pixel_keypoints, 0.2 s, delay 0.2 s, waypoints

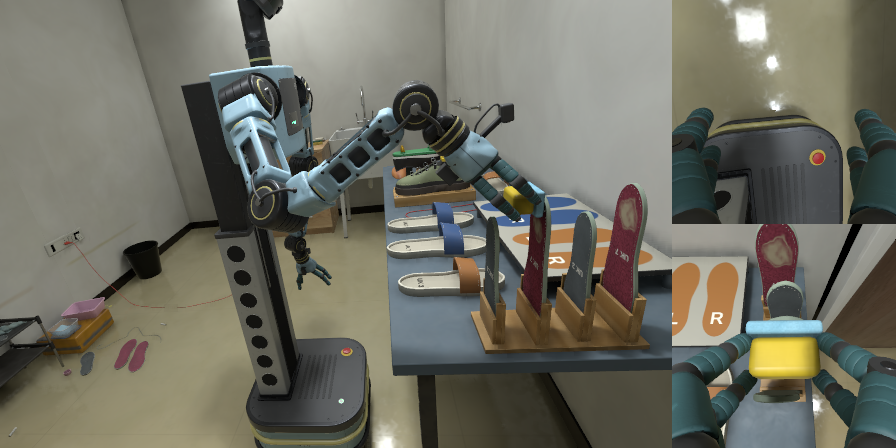R 287 -41 578, 76 63 17, -11 38 -92, 50, tips 18 -33 130, 19 34 131, -19 33 131, -19 -32 131. L -93 250 1550, 31 77 55, 94 -19 -27, 112, tips 19 66 131, 19 -66 131, -19 -66 131, -19 66 131. Base. Camera 1281, -14 -92 -37

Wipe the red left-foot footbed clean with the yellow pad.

R629414517674477505686495530t500521495i499468490m499467489r499532489 L468555500492581500464588500 B500500500
